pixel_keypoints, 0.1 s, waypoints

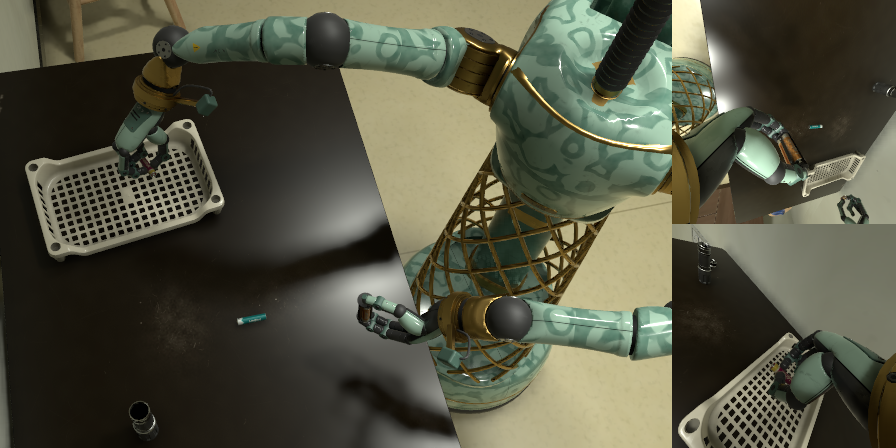R -278 -80 1220, 10 61 79, -83 48 -27, 1, tips 15 30 90, 16 48 92, 5 37 53. L 45 118 1120, -93 -33 18, 1 -50 -86, 49, tips 13 -9 104, 17 -70 105, 3 -70 105. Camera 1172, 9 -48 -87

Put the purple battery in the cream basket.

R278342530295409535286415536t500504498i501496498m500500500 L615675501533615505531639495t502468492i500522496m501514497
